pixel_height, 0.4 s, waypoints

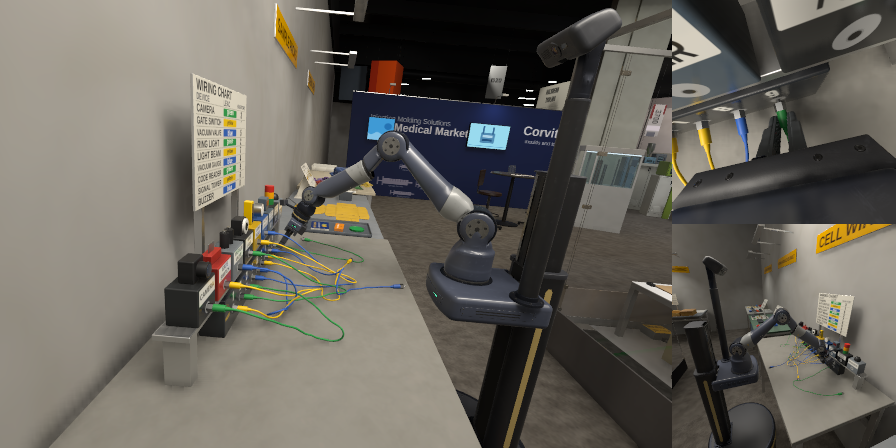R -171 422 1213, -49 87 1, 2 0 100, 12. Base. Camera 474, 2 26 97, 100 -9 0

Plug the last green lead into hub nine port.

R277242054500500502488 B500500500
